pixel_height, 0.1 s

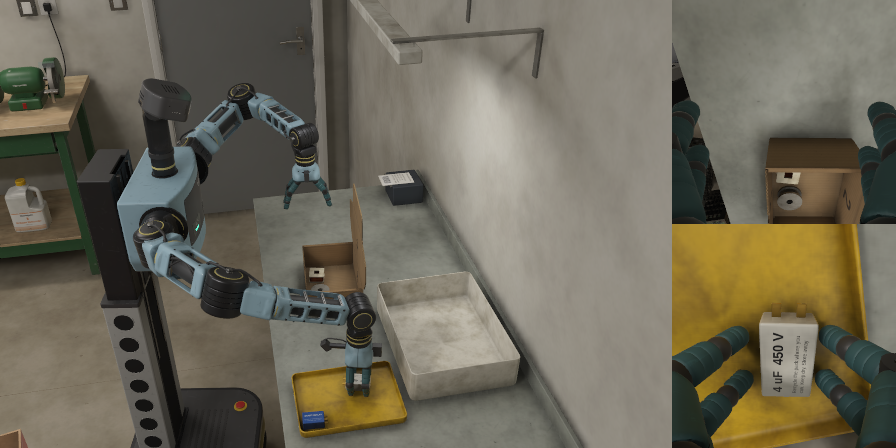R 28 1200 1182, 0 100 0, 11 0 99, 47, tips 18 -32 131, 19 32 131, -19 32 131, -19 -32 131. L -114 1052 1806, 0 100 0, 100 0 9, 112, tips 19 66 131, 19 -66 131, -19 -66 131, -19 67 131. Base. Camera 1222, -1 53 85, 100 2 0

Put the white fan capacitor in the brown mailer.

R358380021500500500497t500503500i500497500m500497500r500503500 L307200170500500500500t500500500i500500500m500500500r500500500 B500500500
